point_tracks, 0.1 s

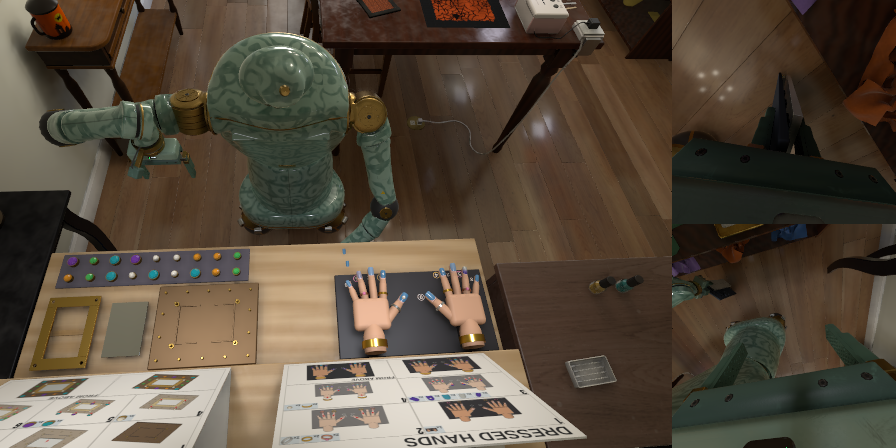R -442 -135 1012, -4 42 91, -100 4 -6, 110. L -34 234 1540, -5 46 89, -76 56 -33, 25. Base. Camera 1682, 5 -47 -88
0: (150.6, 144.9, 0.904)
1: (193.5, 171.6, 1.017)
2: (143.2, 172.9, 1.008)
10: (327.6, 270.7, 1.434)
11: (322.1, 284.4, 1.533)
12: (330.8, 277.5, 1.548)
base: (0.000, 0.000, 0.000)

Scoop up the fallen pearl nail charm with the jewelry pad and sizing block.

0: (150.7, 145.0, 0.903)
1: (193.5, 171.7, 1.016)
2: (143.3, 173.0, 1.008)
10: (327.9, 271.1, 1.438)
11: (322.6, 284.6, 1.537)
12: (330.6, 278.3, 1.551)
